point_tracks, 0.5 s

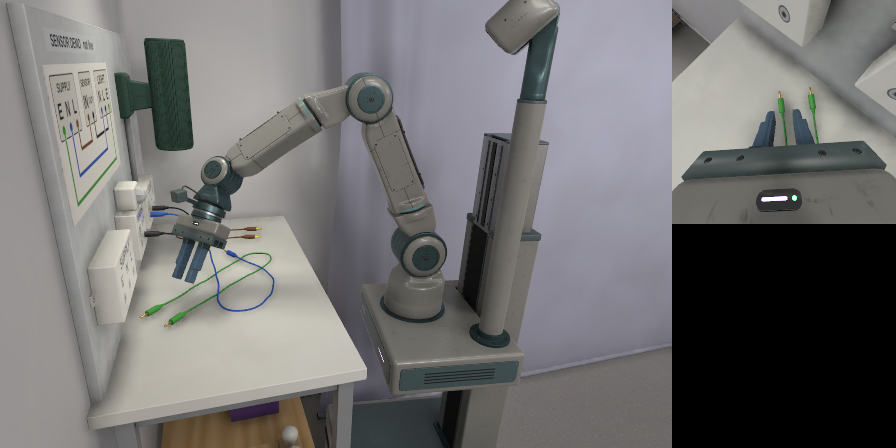R -313 105 893, -30 94 -18, -88 -20 43, 25. Base. Camera 507, 3 -94 -35
0: (204.3, 219.7, 0.915)
1: (191.7, 276.7, 0.884)
2: (176.0, 271.3, 0.903)
base: (0.000, 0.000, 0.000)

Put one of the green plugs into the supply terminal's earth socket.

0: (200.0, 230.7, 0.910)
1: (188.8, 288.6, 0.878)
2: (172.2, 283.4, 0.896)
